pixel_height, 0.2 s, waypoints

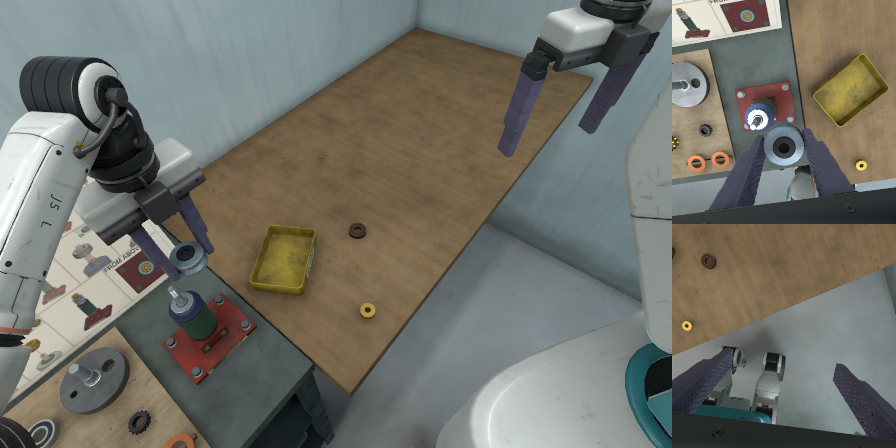R 290 342 428, 0 100 0, 95 0 32, 128. L -236 422 287, 0 100 0, 67 0 75, 47. Base. Camera 658, -4 78 63, 100 6 0

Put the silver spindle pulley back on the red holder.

R549133316 L168268231500500501490 B500500500
